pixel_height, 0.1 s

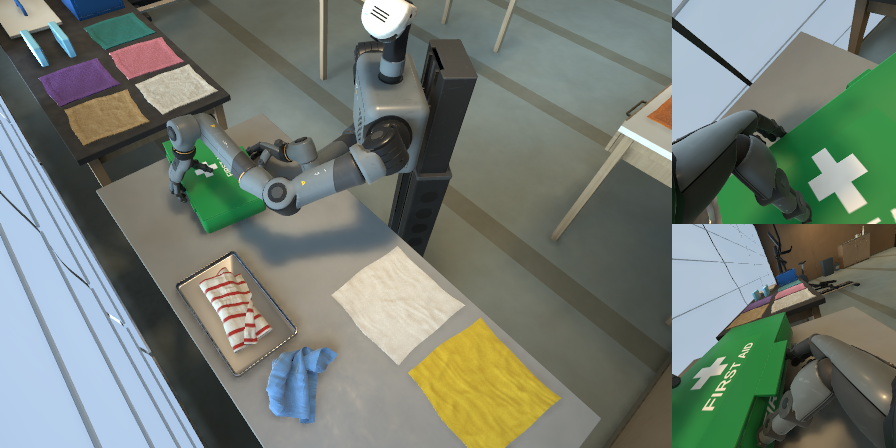R -274 1060 1057, -76 54 -36, -40 6 92, 96, tips 17 -12 122, 29 104 124, 6 105 125, -18 105 121. L -427 1016 935, 36 90 22, 78 -43 46, 96, tips 17 13 122, 28 -97 125, 6 -106 124, -18 -107 121. Base. Camera 1106, 2 80 60, 100 -3 0

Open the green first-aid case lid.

R248163048501500501500t502501501i500500500m500501500r500500500 L194180090501500499500t500500500i500504501m500500500r500500500
